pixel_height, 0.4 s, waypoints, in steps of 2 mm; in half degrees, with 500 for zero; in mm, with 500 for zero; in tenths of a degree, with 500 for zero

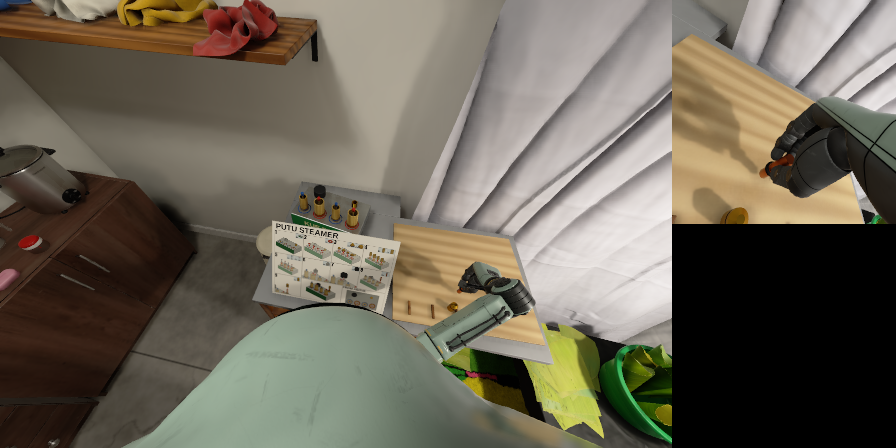R 486 783 315, 0 100 0, 45 0 89, 6, tips 20 42 148, 31 66 150, 8 68 149, -13 48 75. Base. Camera 1648, 2 80 60, 100 -2 0

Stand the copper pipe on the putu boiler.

R457272447500488500494t501505499i499497499m501497499r500501496 B500500500
